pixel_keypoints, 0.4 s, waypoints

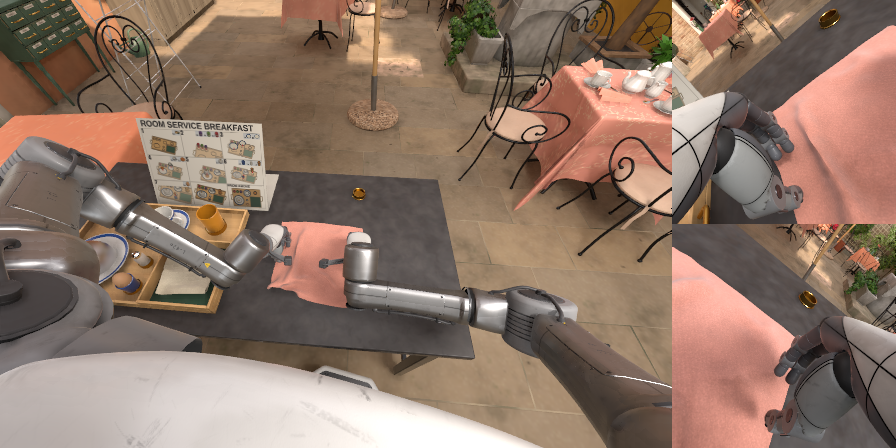R 53 106 798, 1 56 83, 11 -82 56, 38, tips 14 23 134, 25 78 135, 7 78 135, -11 44 72. L -168 86 814, 0 56 83, -14 82 -55, 38, tips 14 -23 134, 26 -78 136, 7 -78 135, -11 -43 71. Base. Head 14 54. Camera 1574, 0 -58 -82

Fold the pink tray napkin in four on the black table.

R518526524514569519517541524t500500500i500500501m500501500r500500500 L440514524445556522450532521t500500500i500500500r500500500 B500500500
